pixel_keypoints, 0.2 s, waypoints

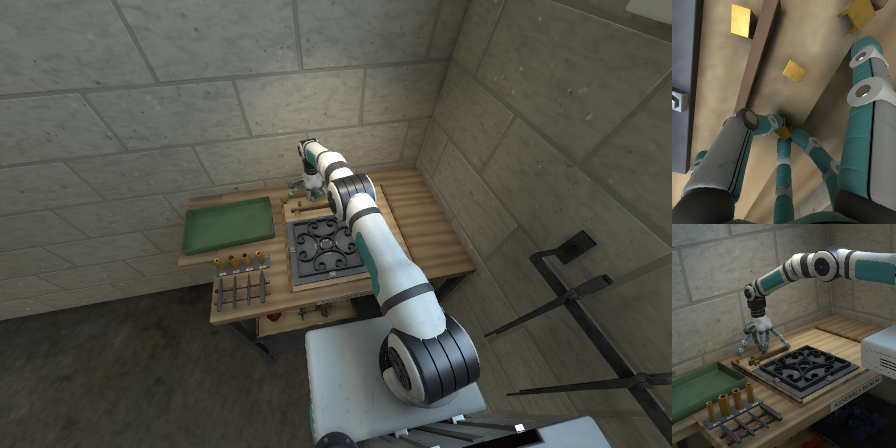R -98 -124 1115, 0 60 80, 32 -76 57, 18, tips 0 -17 146, 103 -34 137, 10 14 146, -10 14 146, -103 -33 137. Base. Camera 854, 0 -60 -80

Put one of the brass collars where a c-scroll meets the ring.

R475427499477460503479455495t500503499i499501501m499498499r501498499l500500500
